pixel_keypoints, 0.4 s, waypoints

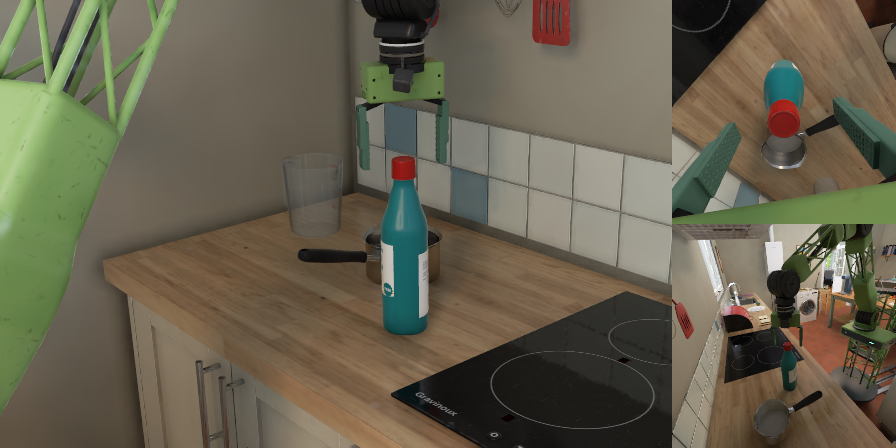R 98 -98 1378, 4 95 32, -98 10 -18, 104. Camera 626, -4 -94 -33

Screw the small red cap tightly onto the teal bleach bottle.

R551216462594338464510349463
